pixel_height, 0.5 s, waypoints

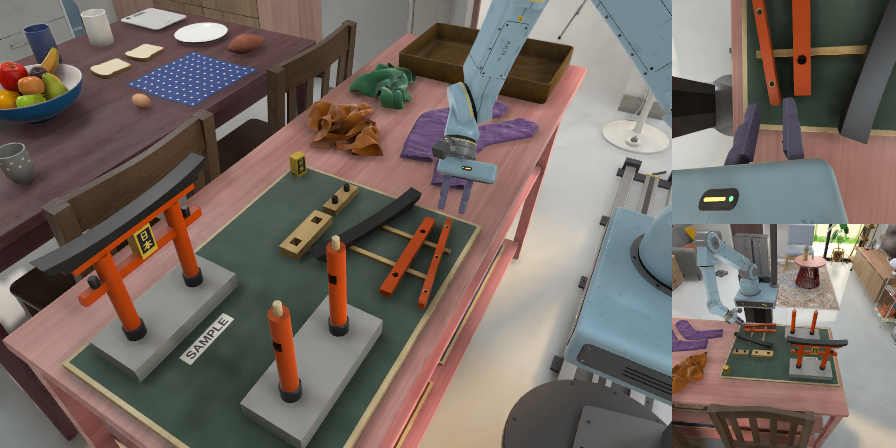R 191 599 735, -24 75 -62, -93 0 36, 27. Base. Camera 660, -2 66 75, 100 3 0

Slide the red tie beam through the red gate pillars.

R443223030500500499495 B500500500
